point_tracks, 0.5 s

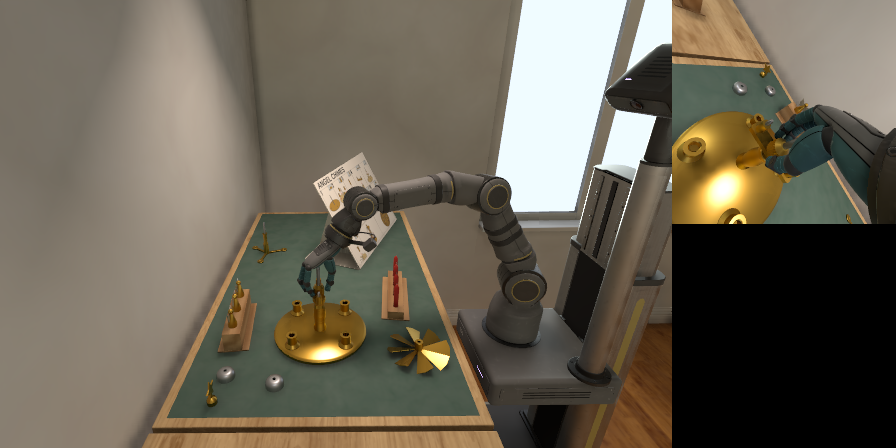R -38 147 882, 3 91 41, -94 16 -29, 26, tips 12 21 105, 20 59 106, 6 59 106. Base. Camera 1414, -1 -92 -40
0: (315.9, 240.6, 0.833)
1: (327.9, 285.5, 0.889)
2: (308.7, 289.7, 0.876)
3: (0.012, 0.021, 0.105)
4: (0.020, 0.059, 0.106)
5: (0.006, 0.059, 0.106)
base: (0.000, 0.000, 0.000)

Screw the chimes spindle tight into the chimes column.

0: (315.8, 239.2, 0.835)
1: (321.0, 284.4, 0.891)
2: (314.3, 288.8, 0.874)
3: (0.013, 0.034, 0.102)
4: (0.019, 0.050, 0.104)
5: (0.005, 0.051, 0.104)
